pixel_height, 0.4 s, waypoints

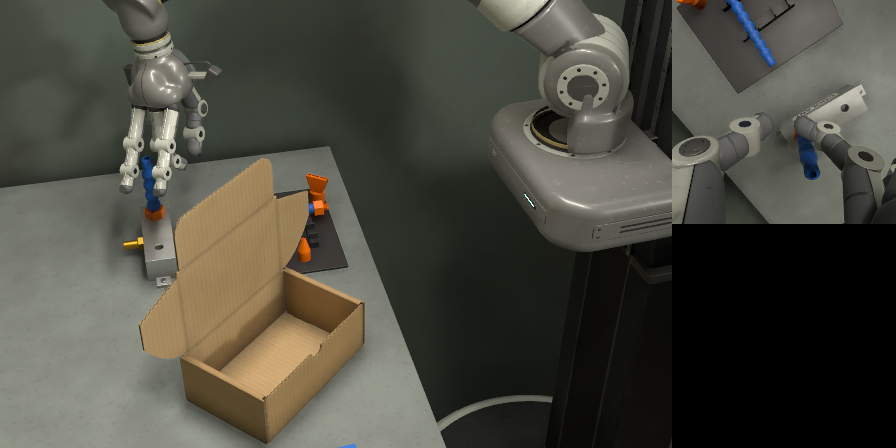R -256 883 1381, 17 98 -4, -39 3 -92, 20, tips 0 -23 176, 30 123 158, 0 21 178, -30 125 157. Base. Camera 1040, -1 60 80, 100 2 0

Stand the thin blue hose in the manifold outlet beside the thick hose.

R248168111487455468501t500500500i500502498m500500500r500501500
